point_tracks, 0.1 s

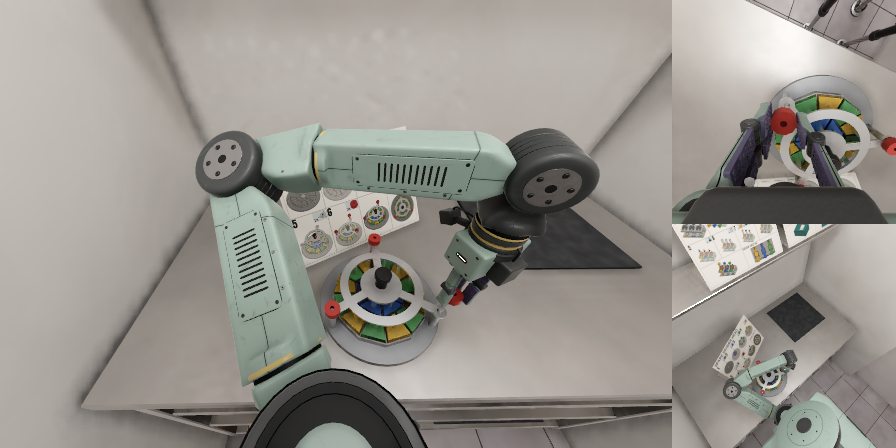R 212 124 402, 0 73 68, -93 25 -27, 29. Base. Camera 509, 0 -73 -68
0: (483.3, 248.2, 0.320)
1: (463.5, 287.4, 0.409)
2: (442.0, 296.6, 0.396)
base: (0.000, 0.000, 0.000)

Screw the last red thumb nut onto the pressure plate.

0: (476.2, 254.6, 0.328)
1: (456.3, 292.5, 0.416)
2: (439.2, 299.8, 0.405)
